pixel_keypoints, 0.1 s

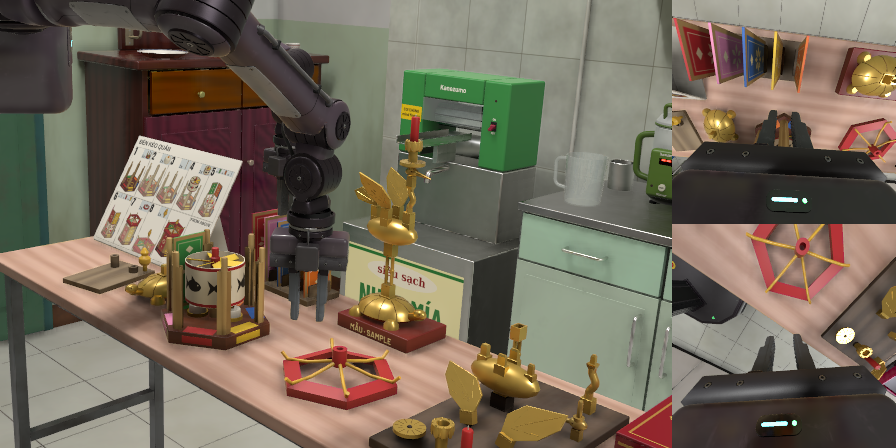R -42 129 1264, -5 96 27, 100 6 -6, 26. L -97 -27 1721, -5 96 26, 72 22 -66, 20. Base. Camera 1392, 4 -96 -26

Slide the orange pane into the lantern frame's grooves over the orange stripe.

R474514500455628500486631500 L473396513477486513464480513 B500500500
